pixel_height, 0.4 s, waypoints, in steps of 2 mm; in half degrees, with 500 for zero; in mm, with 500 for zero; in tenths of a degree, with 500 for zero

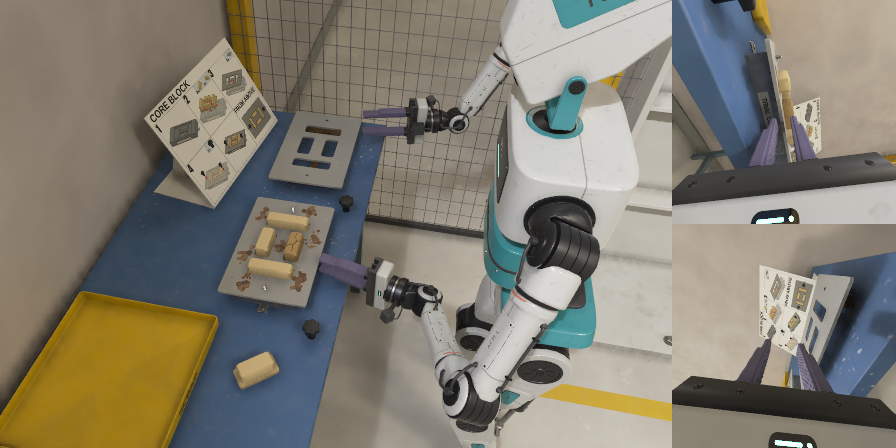R 91 1004 1346, -100 0 -4, 0 100 0, 47. L -24 1076 885, -90 0 43, 0 -100 0, 24. Base. Camera 1942, 0 73 69, 100 0 0

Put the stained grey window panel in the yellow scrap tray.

L314260432500500500501 B500500500
